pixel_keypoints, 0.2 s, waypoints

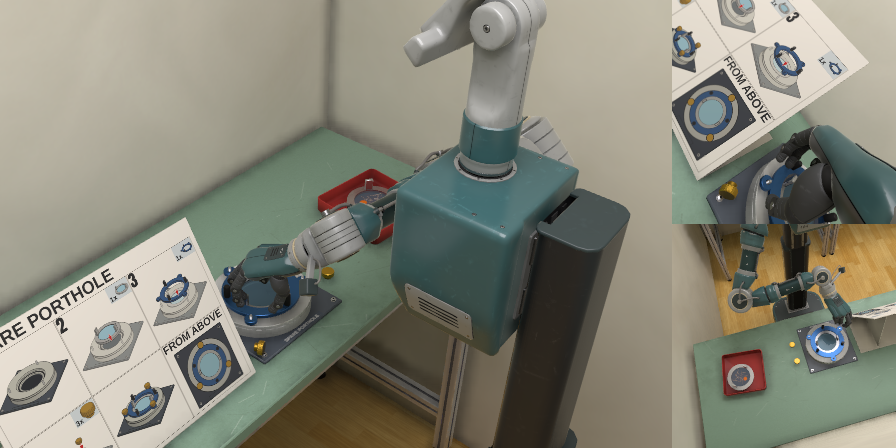R -137 136 1512, -19 70 68, -96 -29 3, 41, tips 15 19 124, 24 74 126, 7 75 125, -10 41 66, -21 40 59. Base. Camera 1112, 3 -80 -60

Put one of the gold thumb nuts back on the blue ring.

R454573484446623501412623480t500500500i500500500m500500500r500500500l500500499
